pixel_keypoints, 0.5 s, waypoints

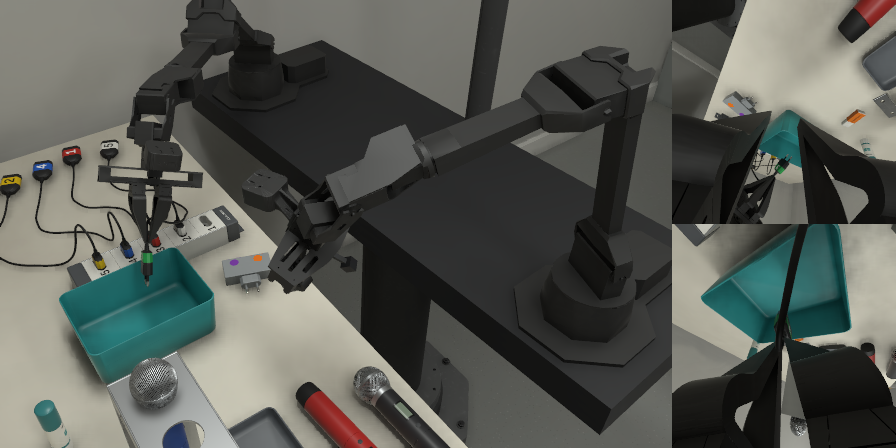R -287 18 995, -7 100 5, 90 4 43, 4. L -61 75 908, -34 54 77, -51 58 -63, 26. Camera 812, 0 -77 -64

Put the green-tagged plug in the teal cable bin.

R322448530313561536326560534 L555504425516608424524572426
